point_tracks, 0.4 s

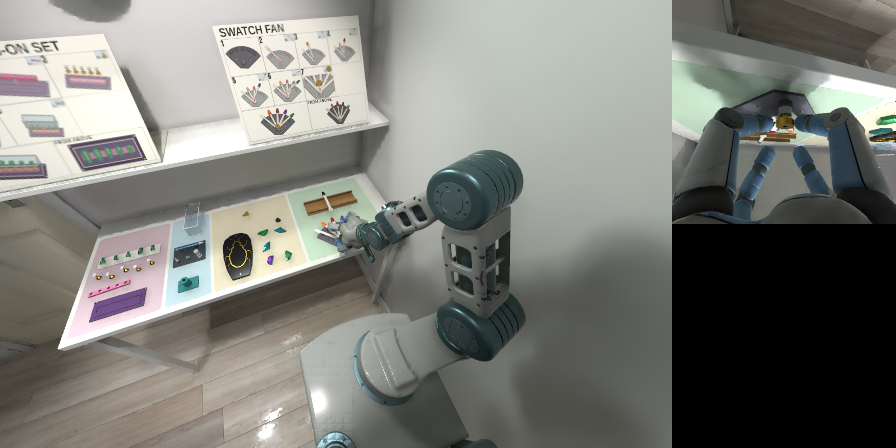R 19 28 843, -41 1 91, -87 -31 -39, 44, tips 0 -32 157, 32 0 157, 0 31 156, -31 0 157. Base. Camera 726, 0 -64 -77
0: (356.1, 231.5, 0.734)
1: (347.4, 233.1, 0.856)
2: (332.5, 227.9, 0.831)
3: (0.000, -0.032, 0.157)
4: (0.032, 0.000, 0.157)
5: (0.000, 0.031, 0.156)
6: (-0.031, 0.000, 0.157)
base: (0.000, 0.000, 0.000)

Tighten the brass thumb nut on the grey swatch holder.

0: (355.3, 226.6, 0.725)
1: (348.0, 230.4, 0.847)
2: (332.4, 227.9, 0.824)
3: (0.000, -0.032, 0.158)
4: (0.031, 0.000, 0.158)
5: (0.000, 0.032, 0.158)
6: (-0.031, 0.000, 0.158)
